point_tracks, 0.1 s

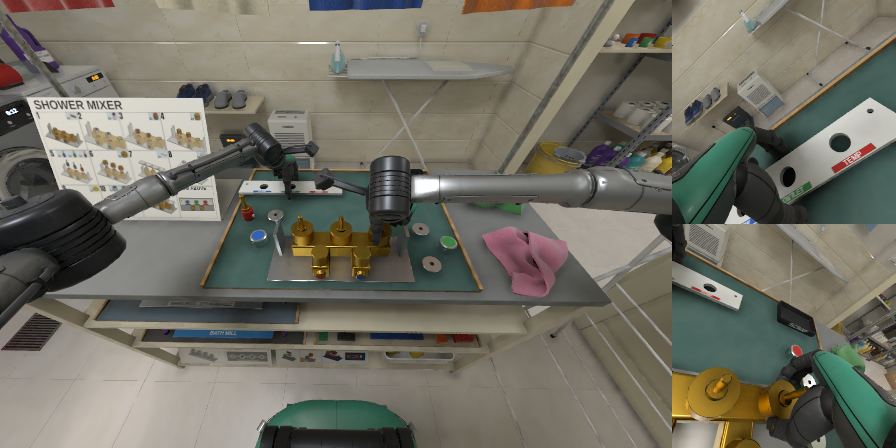R 96 16 489, 1 68 73, 41 -67 62, 40, tips 15 19 124, 24 75 125, 6 74 125, -10 40 58, -21 40 53. L -136 -117 684, 1 67 74, -1 74 -67, 72, tips 15 -3 125, 24 -90 126, 6 -90 126, -10 -40 66, -21 -39 60. Base. Head 1 39. Camera 451, 0 -68 -74
0: (388.3, 186.0, 0.402)
1: (375.1, 240.0, 0.470)
2: (382.9, 221.0, 0.508)
3: (0.015, 0.019, 0.124)
4: (0.024, 0.075, 0.125)
5: (0.006, 0.074, 0.125)
6: (-0.010, 0.040, 0.058)
7: (-0.021, 0.040, 0.053)
10: (283.3, 148.6, 0.596)
11: (288.1, 194.6, 0.653)
12: (292.5, 175.8, 0.715)
13: (0.015, -0.003, 0.125)
14: (0.024, -0.090, 0.126)
15: (0.006, -0.090, 0.126)
16: (-0.010, -0.040, 0.066)
17: (-0.021, -0.039, 0.060)
base: (0.000, 0.000, 0.000)
head: (0.010, 0.674)

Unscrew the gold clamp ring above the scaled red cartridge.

0: (388.6, 186.0, 0.401)
1: (379.7, 238.2, 0.473)
2: (378.1, 222.6, 0.504)
3: (0.018, 0.052, 0.114)
4: (0.022, 0.057, 0.121)
5: (0.005, 0.058, 0.120)
6: (-0.010, 0.041, 0.057)
7: (-0.021, 0.040, 0.052)
10: (282.0, 144.1, 0.585)
11: (287.2, 191.1, 0.643)
12: (291.5, 172.6, 0.704)
13: (0.015, -0.006, 0.125)
14: (0.024, -0.088, 0.126)
15: (0.006, -0.087, 0.125)
16: (-0.010, -0.040, 0.065)
17: (-0.021, -0.039, 0.059)
base: (0.000, 0.000, 0.001)
